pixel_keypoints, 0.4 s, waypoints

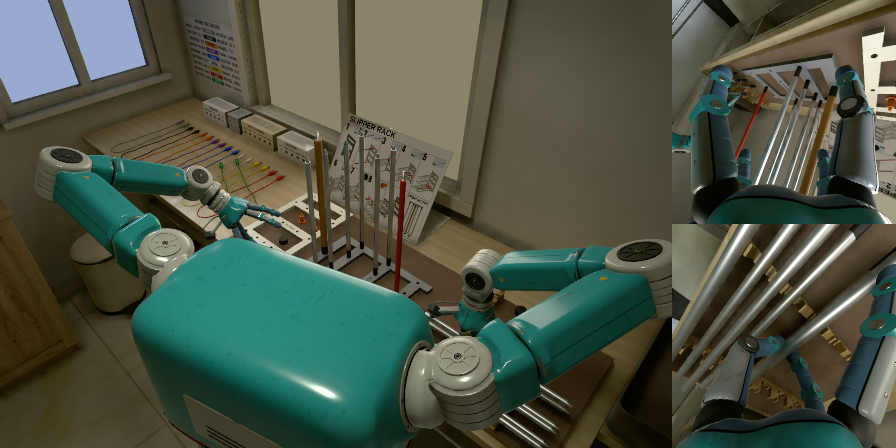R 296 263 1058, 3 80 60, 71 -45 55, 4, tips 0 -9 122, 98 0 107, 0 9 123, -97 0 107. L -185 26 1223, 76 59 27, -54 34 77, 126, tips 0 73 123, 73 0 123, 0 -73 123, -73 0 123. Base. Camera 946, -3 -80 -61

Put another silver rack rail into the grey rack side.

R635594514614653511620651506t500523481i495500505m500464468r505500505 L390472500t500500500i499500500m500500500r501500500 B500500500
